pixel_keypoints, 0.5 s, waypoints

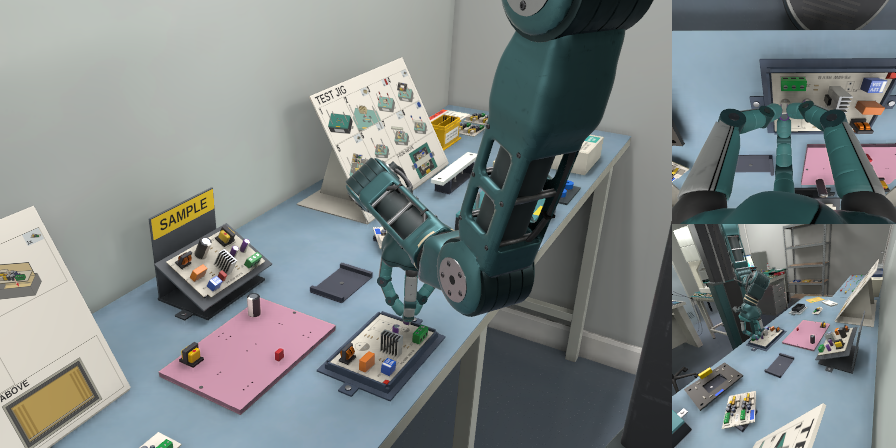R 117 139 1163, 0 90 44, -89 20 -41, 7, tips 0 -11 151, 11 6 152, -10 6 152. Base. Camera 692, 0 -90 -44

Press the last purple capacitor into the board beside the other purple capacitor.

R572530503575625500563630502t500516491i477488484m523488484 B500500500
